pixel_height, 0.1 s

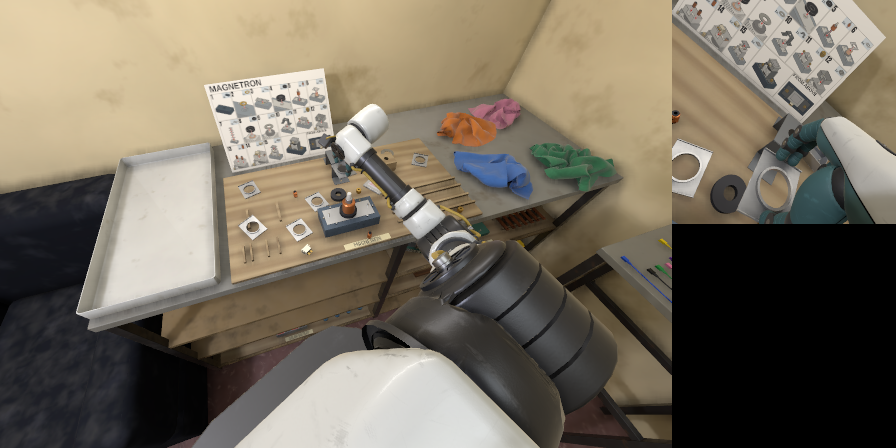R 21 524 617, 0 100 2, -38 -1 93, 54, tips 14 12 124, 23 80 125, 6 83 125, -10 42 56, -22 42 51. Base. Head -41 53. Camera 677, 0 80 60, 100 0 0

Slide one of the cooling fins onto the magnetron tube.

R343166157499480500485t502515498i500493499m500492498r500500500l500500500 B500500500 E500500
